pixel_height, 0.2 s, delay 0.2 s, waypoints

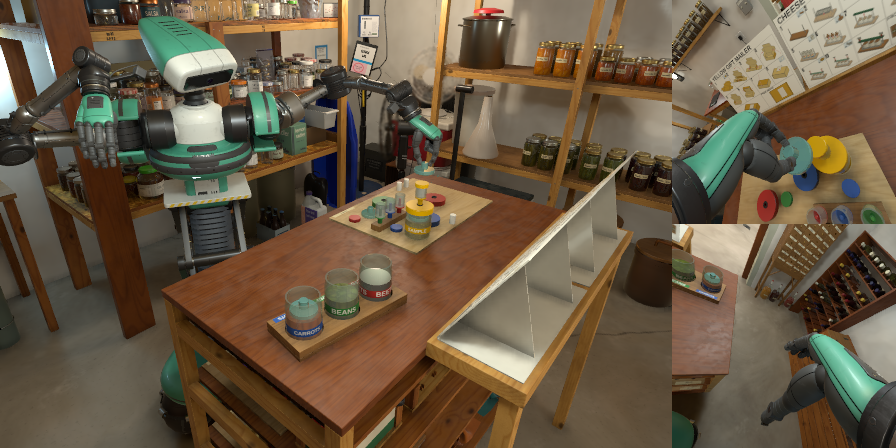R -527 327 1013, 0 100 0, 32 0 -95, 96, tips 15 -12 123, 21 106 124, 4 106 125, -13 107 122, -28 104 102. L 275 438 1301, 0 100 1, -90 0 44, 8, tips 16 -30 124, 16 -61 125, 7 -45 63, -11 -42 56, -22 -42 51. Base. Camera 686, 0 45 89, 100 0 0

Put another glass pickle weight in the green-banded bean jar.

R111154359500500500500 L412179238499504500492t503483495i502515495m500500500r501500500l500500500 B500500500
